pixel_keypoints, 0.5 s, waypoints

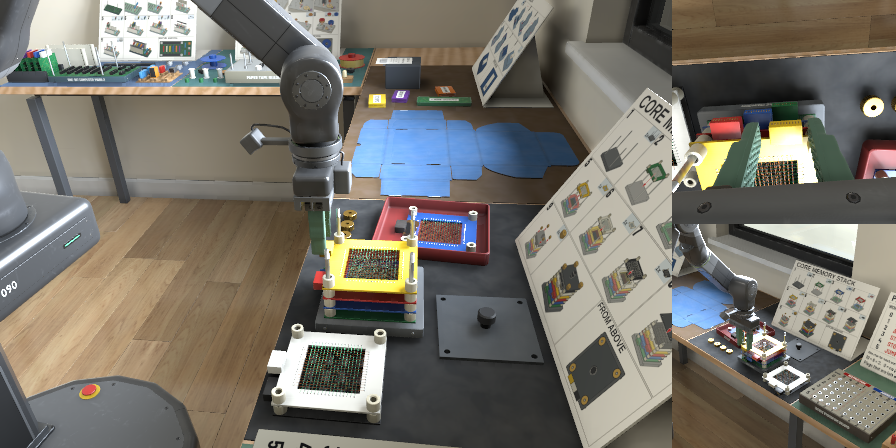R -21 19 773, 4 86 50, 12 -51 86, 38. Base. Camera 1241, -4 -86 -50

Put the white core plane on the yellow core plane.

R425513318430662328440616339 B500500500
